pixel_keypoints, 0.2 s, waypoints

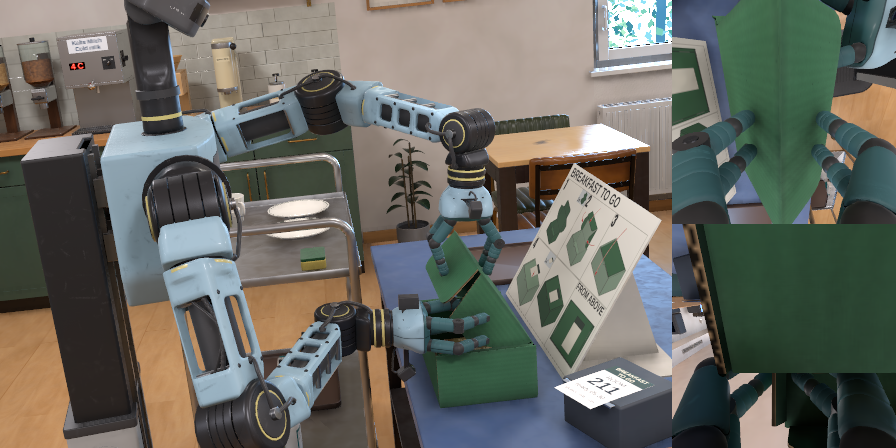R 220 156 1315, 100 -4 -2, 1 -31 95, 15, tips 19 -16 131, 19 15 131, -19 15 131, -19 -16 131. L 212 65 1398, 2 96 27, -100 3 -3, 55, tips 19 37 131, 19 -34 131, -19 -35 131, -19 36 131. Base. Camera 1511, -10 -96 -27

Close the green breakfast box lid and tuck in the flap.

R537652501616657499612642502t500500500i500499500m500500500r500499500 L628452500606558500648556500t500500500i500501500m500501499r500498501 B500500500
